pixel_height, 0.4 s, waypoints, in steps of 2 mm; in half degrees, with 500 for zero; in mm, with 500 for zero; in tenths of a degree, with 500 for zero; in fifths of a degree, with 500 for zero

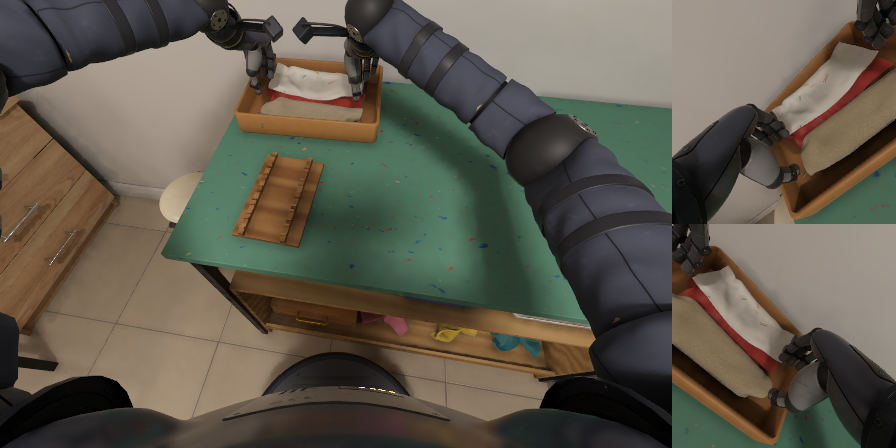R 42 384 595, 6 100 7, -3 -7 100, 42, tips 15 18 124, 21 76 125, 4 75 125, -13 75 121, -27 78 109. L -163 385 619, -4 100 7, -28 6 -96, 42, tips 15 -18 124, 21 -76 126, 4 -75 126, -13 -76 122, -28 -78 109. Base. Head 0 58. Camera 1260, 0 85 53, 100 0 0

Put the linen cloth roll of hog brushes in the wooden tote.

R356067460500500503499t500500500m500500500r500500500l500500500 L256060460500500496500t500500500i500499499m500500500r500500500l500500500 B500500500 E501500
